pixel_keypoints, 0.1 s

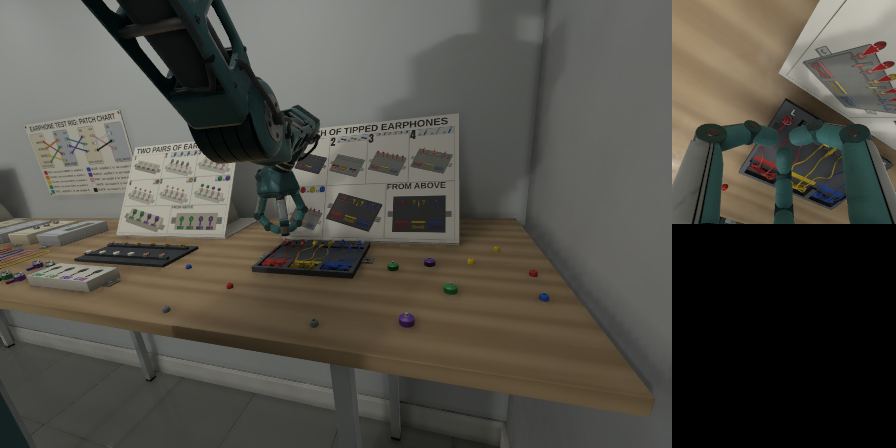R -118 23 695, 9 95 30, 96 0 -30, 15, tips 0 -16 136, 14 8 137, -14 8 136. Base. Camera 255, -10 -95 -30

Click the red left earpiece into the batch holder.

R444446519446520517457520520t500500499i500499500m501500500 B500500500
